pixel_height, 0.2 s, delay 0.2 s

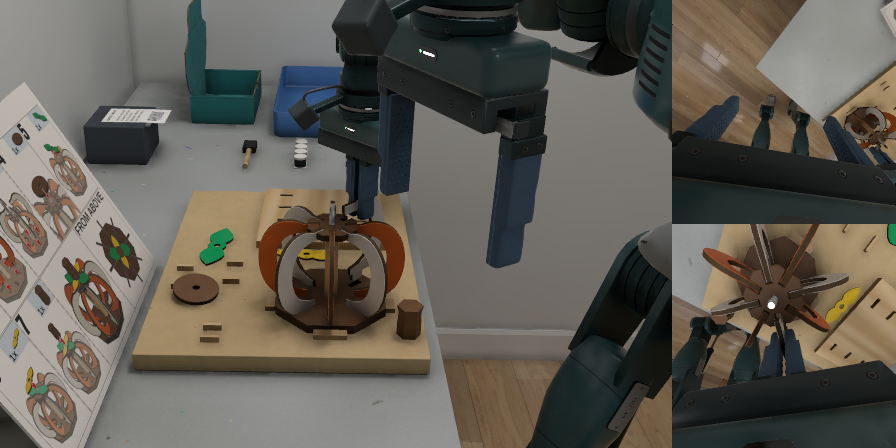R 41 419 901, 0 100 -1, -70 1 71, 5. L 78 225 484, 0 100 0, -50 0 87, 110. Base. Camera 563, 1 44 90, 100 -2 0

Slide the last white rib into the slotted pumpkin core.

R359209139501500500495 L444207338 B500500500
